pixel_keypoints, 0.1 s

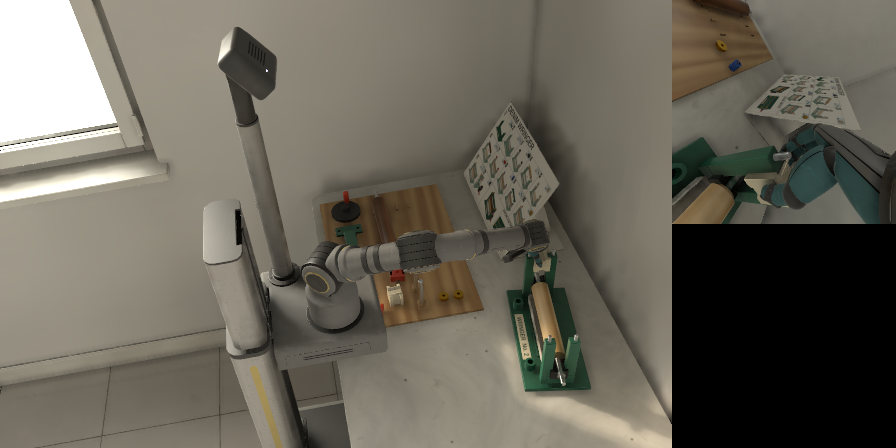R 533 86 1861, 40 68 62, 3 -68 73, 32, tips 13 14 104, 17 59 105, 4 59 105. Base. Camera 2283, -12 -73 -67

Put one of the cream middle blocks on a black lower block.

R673515513700560507697545501t501516497i500492498m500492497
